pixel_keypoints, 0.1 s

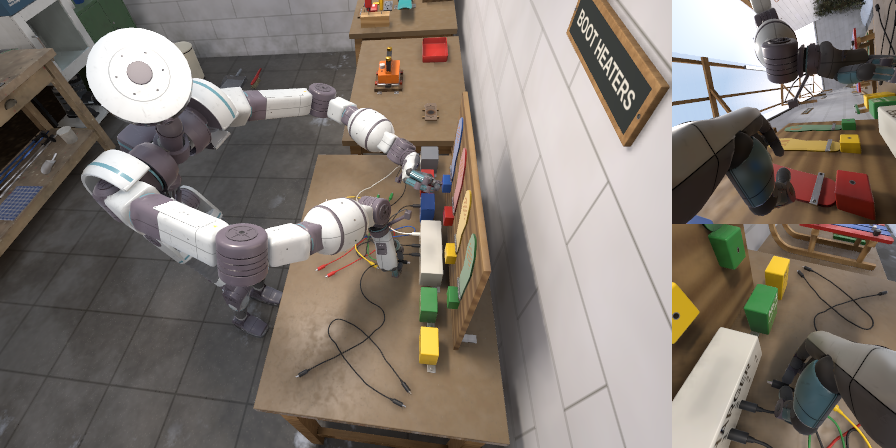R 222 130 1258, 49 27 83, -17 96 -22, 0, tips 25 45 133, 27 71 136, 9 56 78. L 322 -110 1160, 72 53 -44, 60 -17 78, 11, tips 24 -36 133, 26 -80 136, 9 -54 93. Base. Camera 1127, -11 -62 -78

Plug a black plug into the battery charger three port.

R553549508566556507565564507t501512494i502490494m500500500 L569421500601446503597448497t500500500i500500500m500500500 B500500500
